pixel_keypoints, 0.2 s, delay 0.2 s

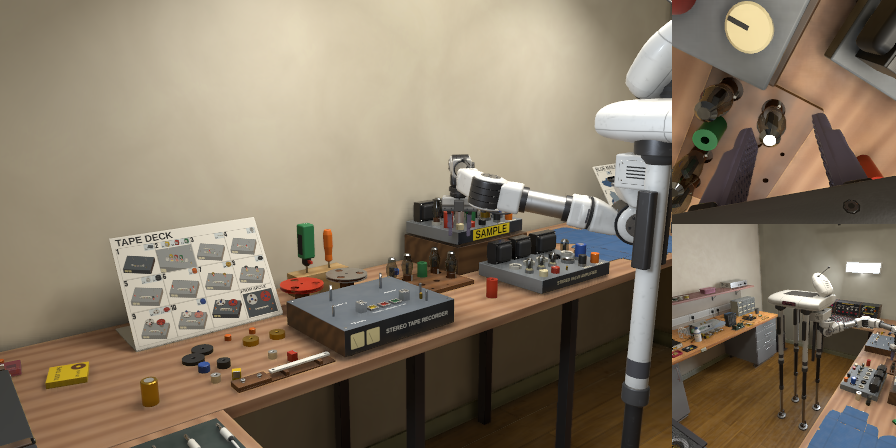R 407 27 1997, 3 98 21, 97 2 -24, 47. Base. Camera 610, -3 -98 -21

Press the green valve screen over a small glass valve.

R593476502582528502603529502 B500500500
